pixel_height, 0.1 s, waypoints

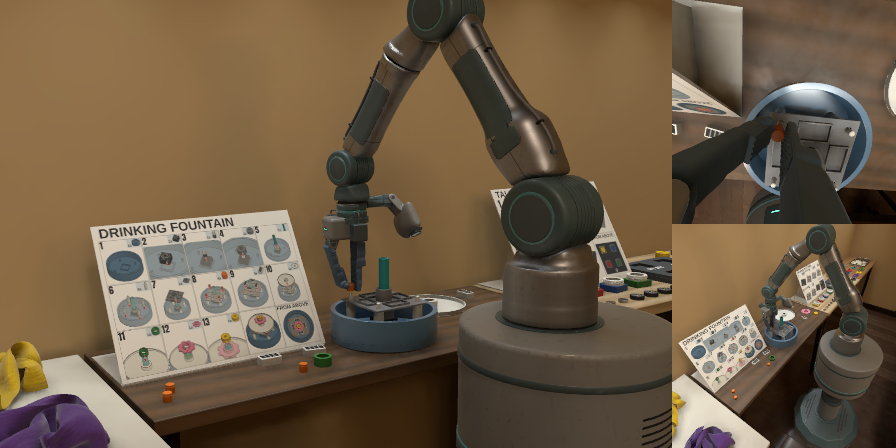R 34 358 1554, 2 100 1, 92 -2 39, 14. Base. Camera 470, 0 14 99, 100 1 0

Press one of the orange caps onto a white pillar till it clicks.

R352284111499500500486 B500499500
